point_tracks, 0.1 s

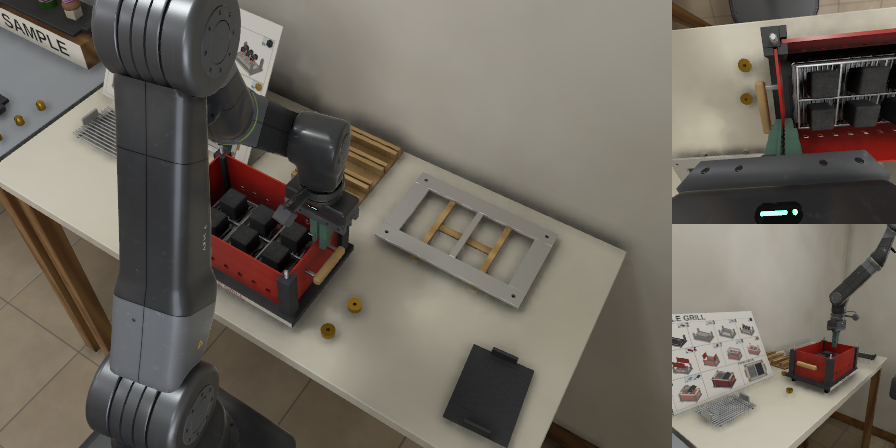R -24 25 1084, -2 62 78, -84 -43 32, 3. Base. Camera 984, 2 -63 -78
0: (320.7, 190.7, 0.990)
1: (326.2, 241.0, 1.080)
2: (314.9, 235.1, 1.088)
base: (0.000, 0.000, 0.000)

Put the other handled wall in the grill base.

0: (320.8, 191.0, 0.991)
1: (334.6, 245.8, 1.075)
2: (306.8, 231.2, 1.093)
